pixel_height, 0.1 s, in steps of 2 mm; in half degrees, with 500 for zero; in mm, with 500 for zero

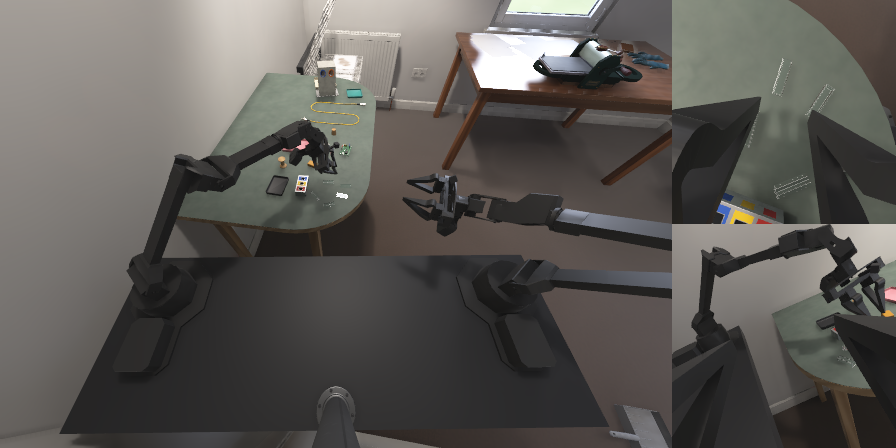R 186 427 382, -94 5 33, 34 9 94, 66. L -7 580 632, 43 89 12, 7 10 -99, 33. Camera 1494, 0 83 55, 100 0 0

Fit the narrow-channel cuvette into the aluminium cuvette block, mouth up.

R408191534 L332170453513529510501
